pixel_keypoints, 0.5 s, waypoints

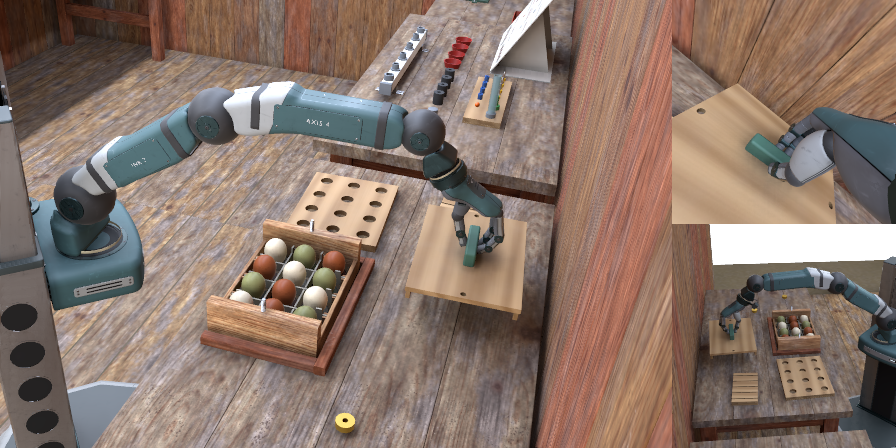R 247 31 1339, -4 81 58, 96 20 -21, 15, tips 15 31 124, 22 60 125, 4 61 125. Base. Camera 858, 6 -84 -54

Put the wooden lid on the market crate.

R612391479598477479609480481t503517495i499489496m500495498 B500500500
